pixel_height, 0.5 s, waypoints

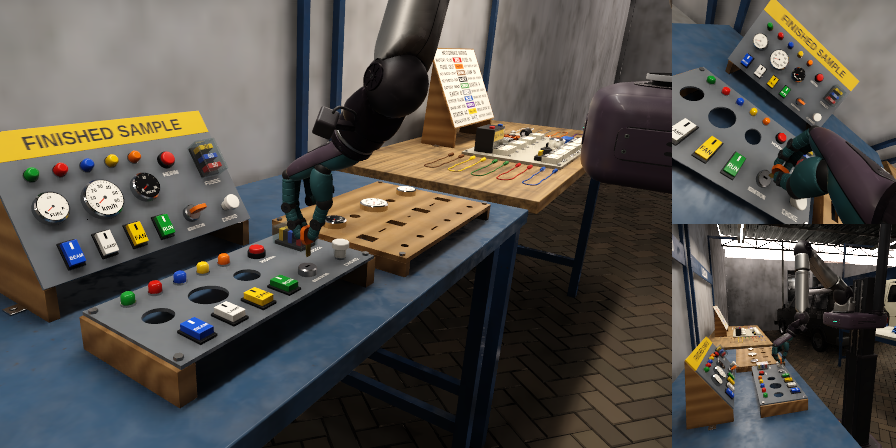R -29 254 693, 0 100 0, -82 0 57, 2, tips 15 39 125, 23 57 125, 6 55 125, -10 43 56, -22 42 50. Base. Camera 335, 1 33 94, 100 -4 0

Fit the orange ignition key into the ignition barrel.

R307233075500500500498t501517494i499492497m500491496r500500500l501499500 B500500500
